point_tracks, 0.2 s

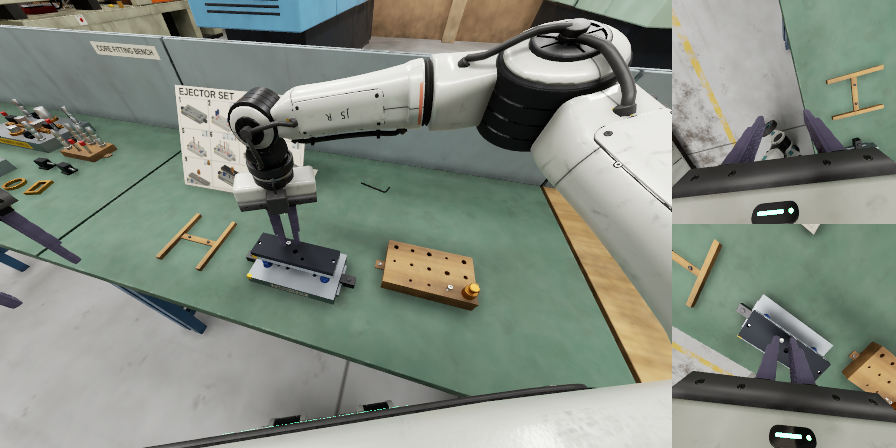R -101 31 490, -1 65 76, 98 -14 13, 18. L -474 84 359, 0 66 75, 39 -69 60, 72. Base. Head -7 49. Camera 496, 0 -66 -75
0: (278.4, 196.5, 0.399)
1: (279.9, 238.6, 0.487)
2: (297.3, 235.9, 0.492)
10: (-60.6, 227.5, 0.268)
11: (70.7, 253.3, 0.387)
12: (1.9, 301.5, 0.331)
base: (0.000, 0.000, 0.000)
head: (-0.119, 0.851)

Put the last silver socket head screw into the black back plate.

0: (294.5, 193.9, 0.384)
1: (292.5, 239.1, 0.470)
2: (311.4, 233.9, 0.479)
10: (-60.8, 227.5, 0.268)
11: (70.7, 253.4, 0.386)
12: (1.8, 301.6, 0.331)
